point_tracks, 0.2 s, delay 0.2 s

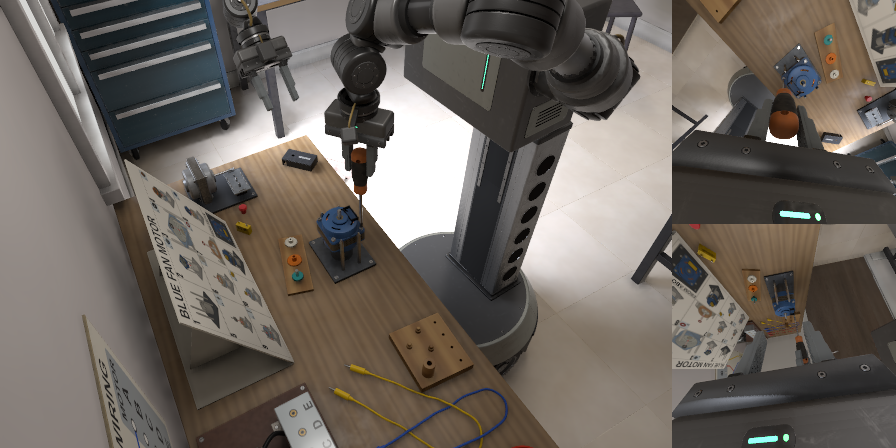R -117 -266 1092, 40 91 13, 85 -42 33, 51. L 45 -107 941, 5 68 74, -91 -28 32, 32. Base. Camera 895, -5 -68 -74
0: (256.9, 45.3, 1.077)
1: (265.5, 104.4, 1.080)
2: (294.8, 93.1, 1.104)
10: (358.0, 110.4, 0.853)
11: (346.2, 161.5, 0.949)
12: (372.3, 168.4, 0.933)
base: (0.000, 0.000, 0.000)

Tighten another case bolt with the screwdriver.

0: (256.9, 45.1, 1.077)
1: (265.5, 104.2, 1.080)
2: (294.9, 92.9, 1.104)
10: (358.2, 110.3, 0.853)
11: (354.3, 166.5, 0.939)
12: (364.2, 163.2, 0.944)
